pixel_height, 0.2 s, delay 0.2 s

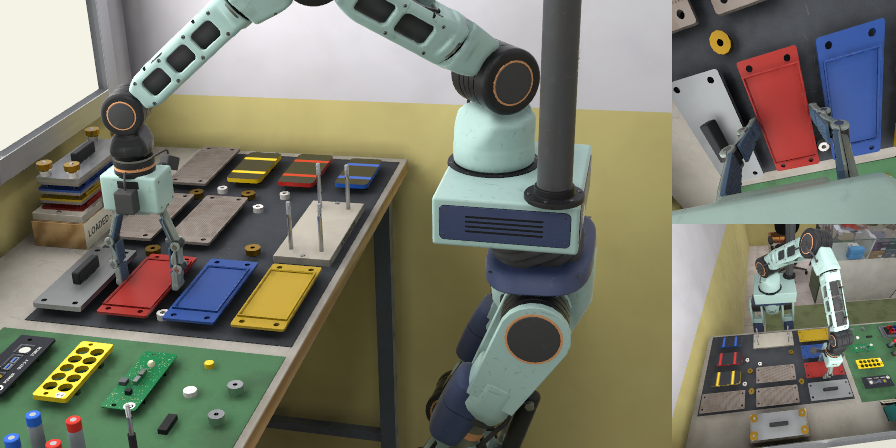R -337 746 1483, 0 100 0, 97 0 -26, 84. Base. Camera 776, -2 41 91, 100 5 0

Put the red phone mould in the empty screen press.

R148271036500500500490 B500500500
